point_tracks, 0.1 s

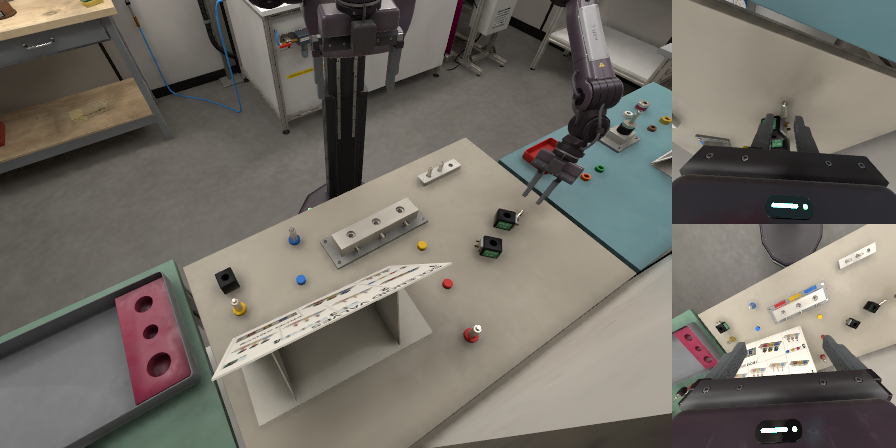R 33 -236 562, 2 58 81, 98 -16 9, 110. L 551 -77 919, -37 80 48, 69 58 -43, 29. Base. Camera 1620, -2 -58 -81
0: (357.4, 5.8, 0.464)
1: (317.0, 89.1, 0.556)
2: (391.5, 80.0, 0.568)
10: (562.5, 157.0, 0.861)
11: (540.8, 200.2, 0.909)
12: (524.2, 190.7, 0.930)
base: (0.000, 0.000, 0.000)

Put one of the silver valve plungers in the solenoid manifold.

0: (356.8, 6.5, 0.464)
1: (316.6, 89.7, 0.556)
2: (391.2, 80.5, 0.568)
10: (558.4, 162.6, 0.877)
11: (536.9, 205.3, 0.915)
12: (520.4, 195.7, 0.936)
